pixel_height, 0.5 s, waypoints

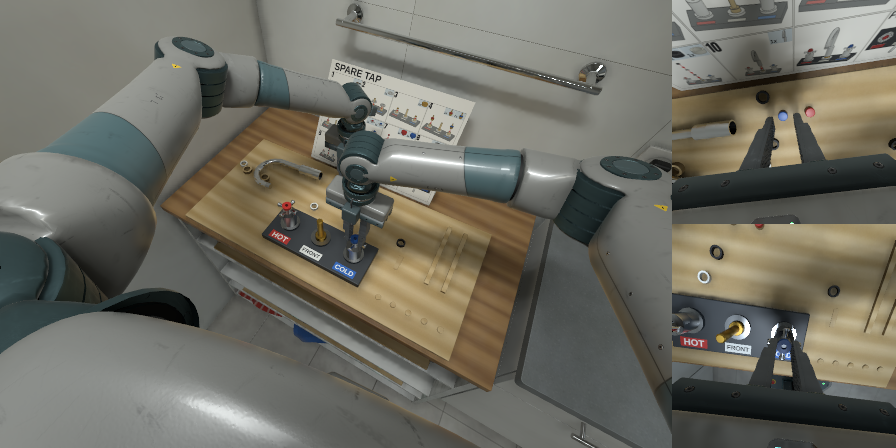R 46 624 376, 0 100 0, 87 0 -50, 23. L 37 683 609, 0 100 0, 87 0 -50, 32. Base. Head 24 56. Camera 740, 0 83 55, 100 0 0

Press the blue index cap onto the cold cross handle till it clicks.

R354236117499500500487 L347184031500500500500 B500500500
